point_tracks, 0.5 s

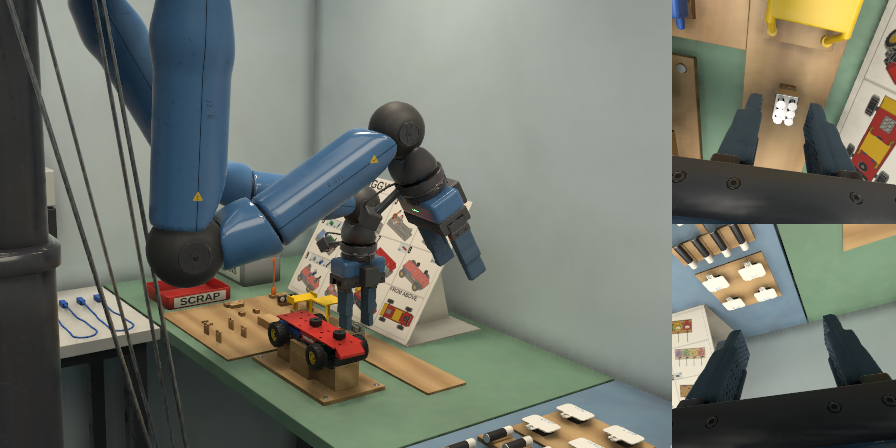R 176 54 1277, 43 80 42, -45 -21 87, 68. L 38 182 1678, -3 97 22, 82 -11 56, 40. Base. Camera 595, 2 -97 -23
0: (425.3, 192.0, 1.227)
1: (475.4, 268.1, 1.238)
2: (440.4, 252.8, 1.315)
10: (357.2, 257.8, 1.651)
11: (367.8, 316.6, 1.695)
12: (342.4, 321.8, 1.661)
base: (0.000, 0.000, 0.000)

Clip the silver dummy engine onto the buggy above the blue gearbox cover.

0: (425.5, 192.1, 1.227)
1: (475.6, 268.1, 1.239)
2: (440.5, 252.9, 1.315)
10: (357.0, 265.9, 1.655)
11: (368.0, 324.1, 1.699)
12: (342.6, 329.7, 1.665)
